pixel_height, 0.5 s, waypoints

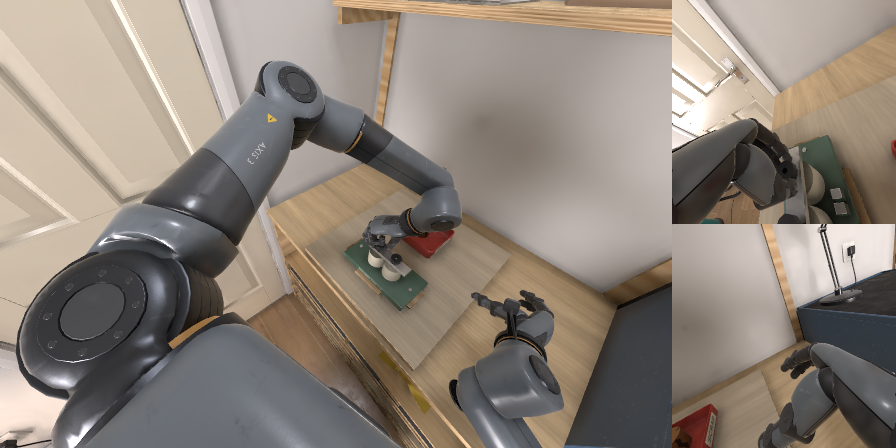R 363 470 212, 4 58 81, 100 0 -5, 85, tips 17 -4 124, 28 97 125, 6 97 124, -13 40 67. L 129 508 394, -1 100 0, 87 0 -50, 20, tips 17 -28 123, 25 -66 125, 6 -64 124, -14 -43 56. Base. Camera 639, 0 73 68, 100 0 0

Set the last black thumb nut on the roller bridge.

R501298169500500500501t500500500i500500500m500500500r500500500 L380243130499637500485t503477492i499514496m500507497r500500500
